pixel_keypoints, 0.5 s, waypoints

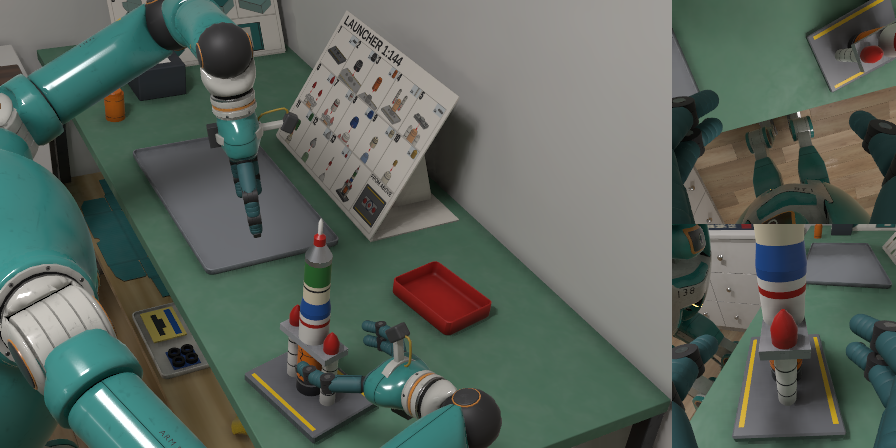R 6 171 1265, -64 -24 73, 76 -33 56, 99, tips 0 -60 146, 12 56 147, -12 56 147. L -121 -27 1351, 11 85 52, 17 50 -85, 98, tips 0 59 146, 12 -56 147, -12 -56 147. Base. Camera 1742, 6 -83 -55

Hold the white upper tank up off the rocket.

R540709526457681532505645516t500514500i500477500m500477500 L419395544437525537462486513t500487500i500520500m500520500 B500500500
